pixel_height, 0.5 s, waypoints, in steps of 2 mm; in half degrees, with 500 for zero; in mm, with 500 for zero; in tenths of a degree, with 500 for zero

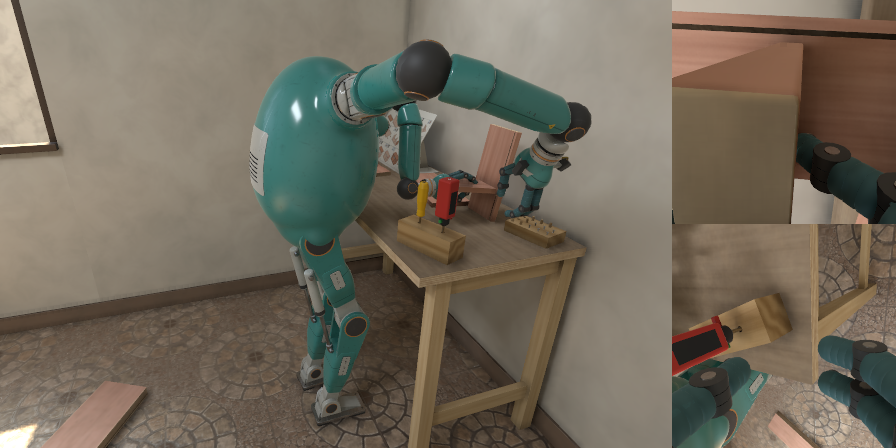R 398 338 890, -14 86 50, 27 52 -81, 40, tips 0 -29 145, 12 28 147, -12 28 147. L 462 455 1341, 96 5 28, -5 100 -1, 11, tips 0 12 143, 12 -16 147, -12 -16 146. Base. Camera 1325, 0 41 91, 100 -1 0

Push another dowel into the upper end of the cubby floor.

R507200493500500500499t500500500i500500499m500500499 L465188430502500495489t500462473i500539475m500538476 B500500500
